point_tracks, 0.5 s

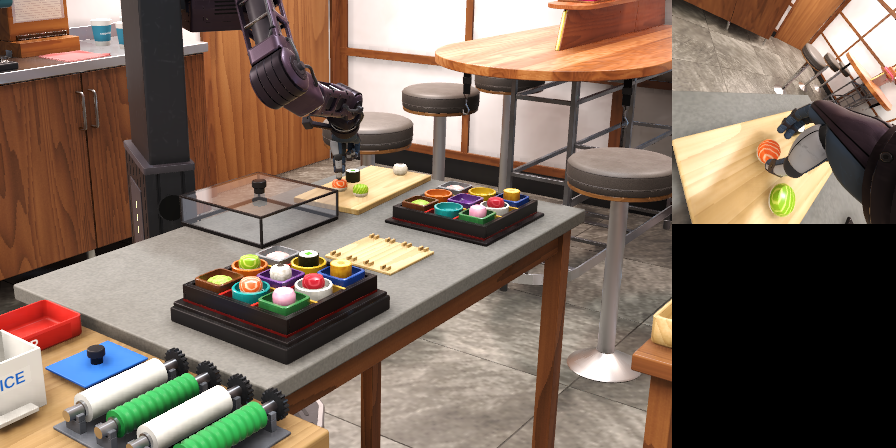R 8 -117 2061, 1 95 32, 3 -32 95, 38, tips 13 14 105, 20 65 105, 6 65 105, -9 33 56, -18 33 50. Base. Camera 607, -1 -95 -32
0: (338.1, 117.2, 2.022)
1: (338.1, 173.9, 2.033)
2: (338.7, 166.8, 2.089)
3: (0.013, 0.014, 0.105)
4: (0.020, 0.065, 0.105)
5: (0.006, 0.065, 0.105)
6: (-0.009, 0.033, 0.056)
7: (-0.018, 0.033, 0.050)
base: (0.000, 0.000, 0.000)

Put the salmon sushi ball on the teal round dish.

0: (338.4, 126.6, 2.029)
1: (338.4, 183.0, 2.040)
2: (339.0, 175.7, 2.096)
5: (0.006, 0.064, 0.105)
7: (-0.018, 0.032, 0.050)
